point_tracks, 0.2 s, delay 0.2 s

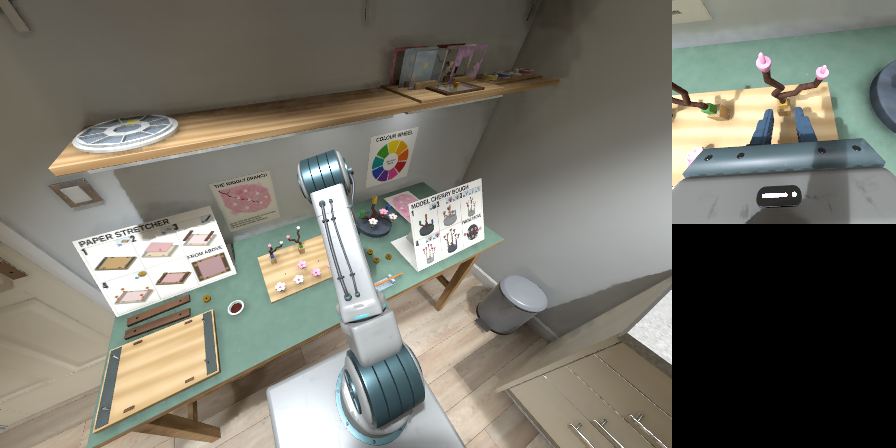R -24 54 996, -31 10 94, 89 -31 33, 30. Camera 812, 0 -73 -69
0: (338.5, 233.5, 0.883)
1: (324.6, 237.0, 0.988)
2: (334.7, 233.3, 1.004)

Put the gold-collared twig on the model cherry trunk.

0: (336.3, 233.8, 0.905)
1: (322.8, 237.0, 1.010)
2: (332.7, 233.3, 1.027)
